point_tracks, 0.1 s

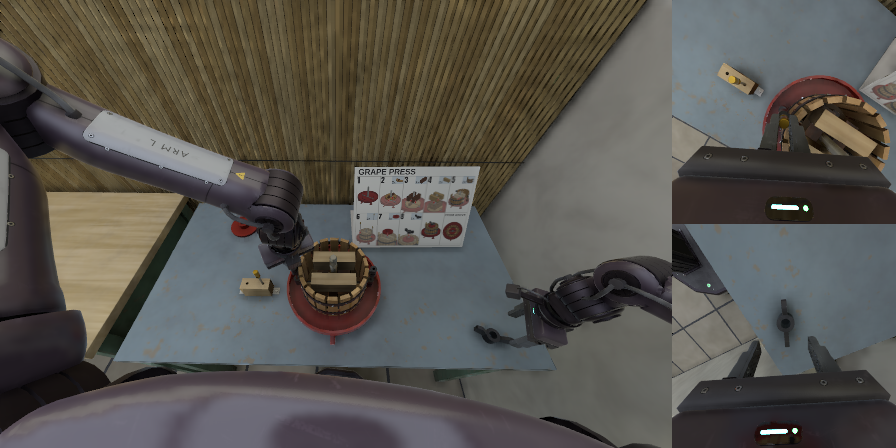R 457 265 569, 0 62 78, 38 -72 57, 66. L -118 93 585, -10 42 90, 89 -37 27, 13. Base. Camera 732, 0 -62 -78
0: (550.3, 312.7, 0.475)
1: (516.0, 344.8, 0.545)
2: (513.4, 311.2, 0.594)
10: (285.2, 242.9, 0.477)
11: (295.8, 256.1, 0.589)
12: (283.7, 261.3, 0.580)
base: (0.000, 0.000, 0.000)

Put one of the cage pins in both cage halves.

0: (550.1, 312.7, 0.476)
1: (516.0, 344.8, 0.545)
2: (513.3, 311.3, 0.594)
10: (286.1, 246.0, 0.484)
11: (294.0, 259.4, 0.595)
12: (286.8, 262.6, 0.590)
